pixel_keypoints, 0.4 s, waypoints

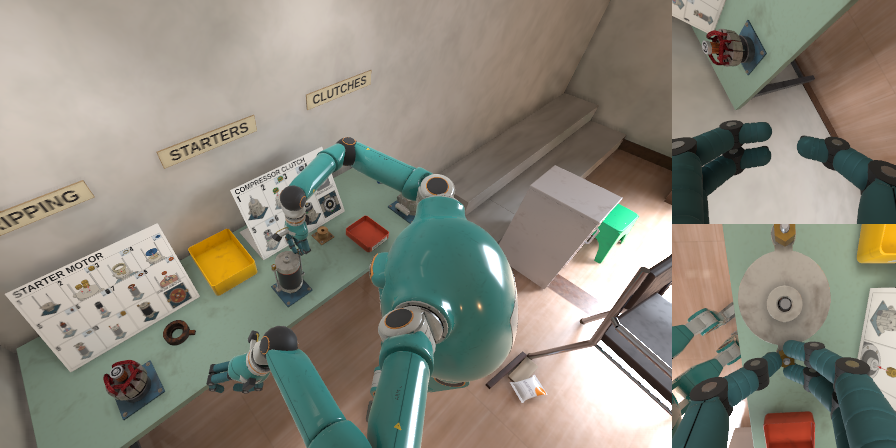R -121 86 1144, 0 68 74, -67 -55 50, 0, tips 0 -10 144, 12 7 146, -12 6 145. L -252 379 802, -60 60 52, 80 41 44, 20, tips 0 19 130, 12 -18 131, -12 -18 131. Base. Camera 1087, 0 -68 -73

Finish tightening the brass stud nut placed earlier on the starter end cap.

R460501500464539502462535498t500517492i500486494m500489495 L416712500t500500500i500499500m500500500 B500500500
